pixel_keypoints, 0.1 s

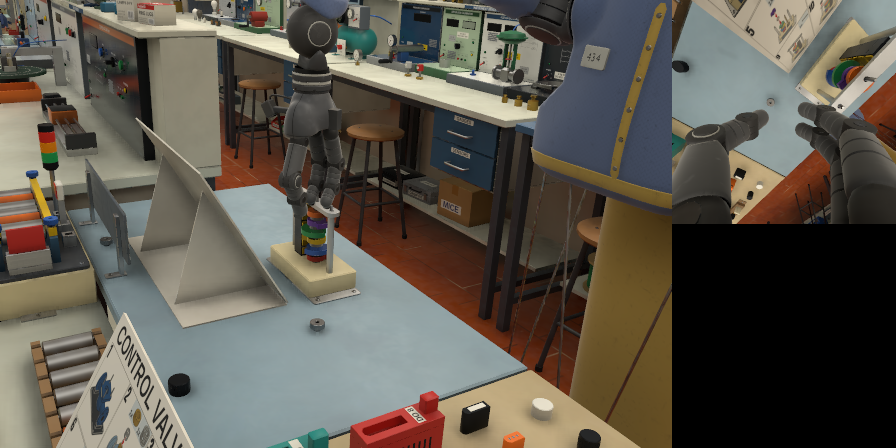R -42 -41 1061, -3 93 37, 46 -32 83, 37, tips 0 -32 177, 15 27 178, -15 27 178. Base. Camera 567, 3 -93 -37

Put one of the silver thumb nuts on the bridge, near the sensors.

R474388493467503494479487492t500501499i500499500m500499500 B500500500
